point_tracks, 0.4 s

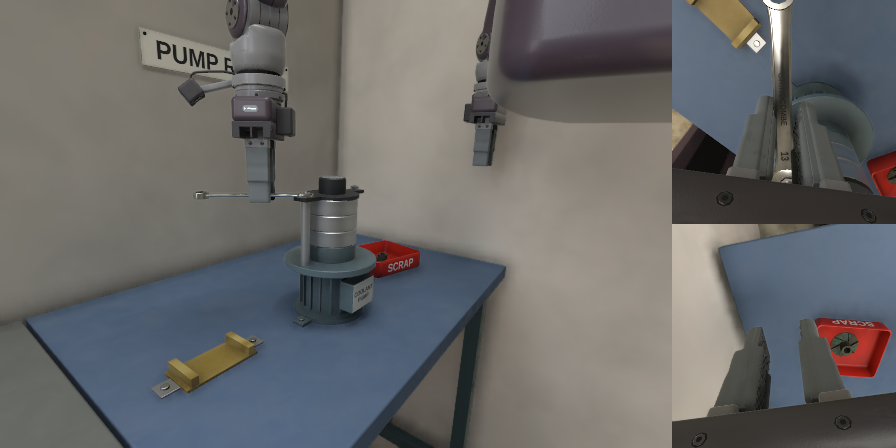R 312 -136 733, -3 97 23, -60 16 -78, 26. L -104 -44 487, -1 98 20, 3 -20 98, 18. Base. Camera 276, 3 -97 -23
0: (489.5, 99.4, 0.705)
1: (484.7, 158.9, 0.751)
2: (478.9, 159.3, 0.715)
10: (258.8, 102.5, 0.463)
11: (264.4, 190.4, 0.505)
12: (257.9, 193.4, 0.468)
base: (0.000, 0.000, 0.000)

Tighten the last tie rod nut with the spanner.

0: (488.6, 100.6, 0.710)
1: (484.0, 159.6, 0.755)
2: (478.2, 160.0, 0.719)
10: (258.8, 101.2, 0.460)
11: (261.5, 189.8, 0.497)
12: (260.2, 191.8, 0.477)
base: (0.000, 0.000, -0.002)
